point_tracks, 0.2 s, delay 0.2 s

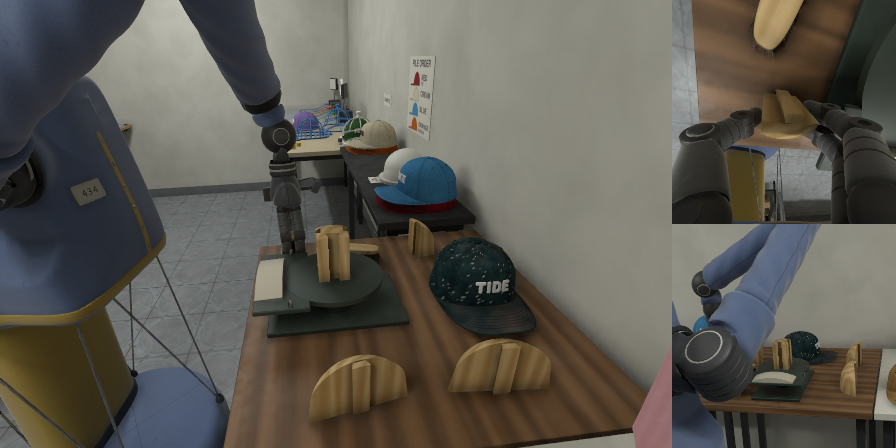R -108 58 862, 7 96 29, 25 26 -93, 47, tips 0 -39 177, 15 33 177, -15 29 177. Base. Camera 469, -3 -90 -42
0: (285.0, 198.5, 0.827)
1: (288.6, 242.5, 0.893)
2: (292.3, 251.6, 0.830)
3: (0.000, -0.039, 0.177)
4: (0.015, 0.033, 0.177)
5: (-0.015, 0.029, 0.177)
base: (0.000, 0.000, 0.000)

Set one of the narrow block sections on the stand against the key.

0: (280.7, 160.6, 0.781)
1: (285.3, 210.5, 0.841)
2: (288.2, 216.1, 0.792)
3: (0.000, -0.016, 0.170)
4: (0.015, 0.019, 0.174)
5: (-0.015, 0.016, 0.174)
